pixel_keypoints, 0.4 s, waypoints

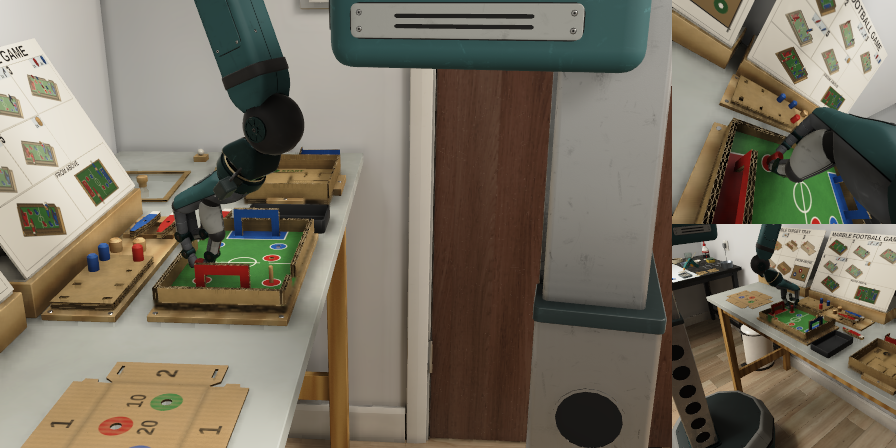R -186 50 1116, -3 93 36, -84 -22 50, 3, tips 16 35 124, 16 60 126, 7 45 63. Base. Camera 463, -2 -94 -33

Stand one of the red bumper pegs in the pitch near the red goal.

R362434502370559502360554500t503517494i502484494m500500500 B500500500
